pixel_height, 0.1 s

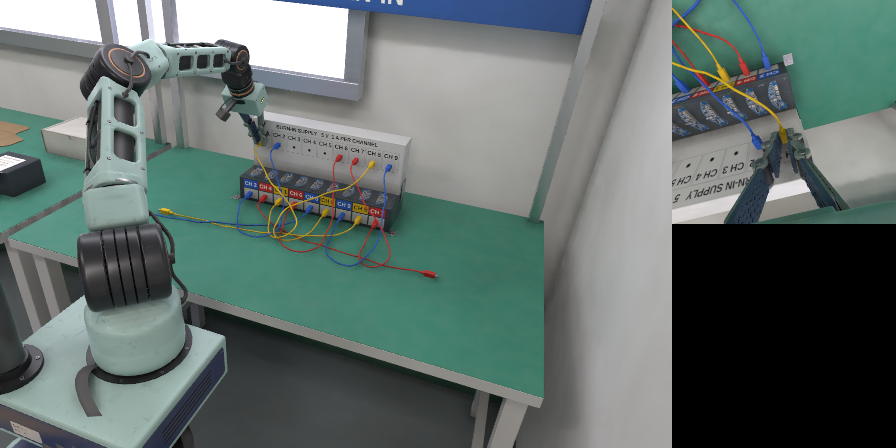R -181 504 1318, 17 87 47, -94 -1 34, 12. Base. Camera 674, 3 50 86, 100 -6 0

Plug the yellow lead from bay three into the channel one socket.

R259136171500500500514 B500500500
